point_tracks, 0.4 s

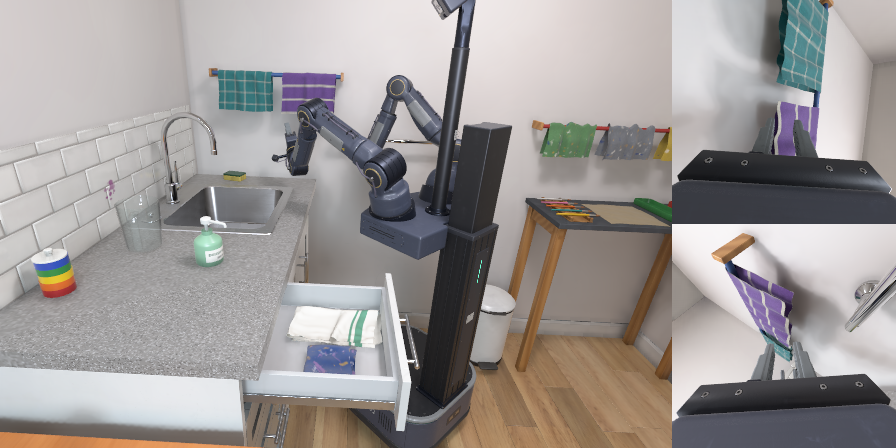R -4 -424 1692, -64 -68 35, 0 46 89, 27. L -218 -430 1696, -27 -86 44, 0 -46 -89, 27. Base. Camera 1451, 3 -92 -39
0: (351.6, 144.9, 1.650)
1: (334.1, 125.0, 1.672)
2: (334.1, 132.1, 1.713)
10: (292.4, 147.8, 1.643)
11: (286.0, 123.7, 1.675)
12: (287.2, 130.7, 1.717)
base: (0.000, 0.000, 0.000)

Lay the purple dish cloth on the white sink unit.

0: (352.8, 142.7, 1.665)
1: (335.4, 122.5, 1.681)
2: (335.4, 129.1, 1.724)
10: (293.9, 145.9, 1.660)
11: (287.3, 121.3, 1.685)
12: (288.5, 127.9, 1.728)
